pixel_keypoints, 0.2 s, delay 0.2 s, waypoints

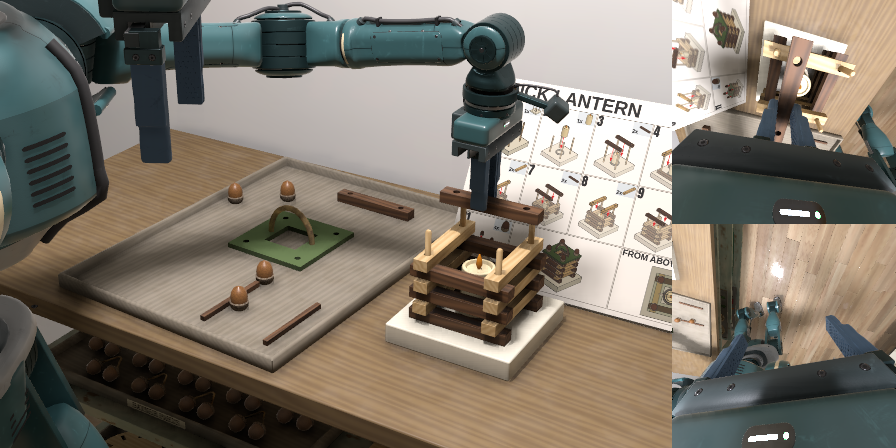R -120 -81 833, 1 90 44, -8 44 -90, 110. L 193 -36 1460, 0 89 45, -53 38 -76, 19. Base. Camera 799, -1 -90 -44

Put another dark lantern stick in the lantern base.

R325116500 L654325506645457511652449501 B500501500
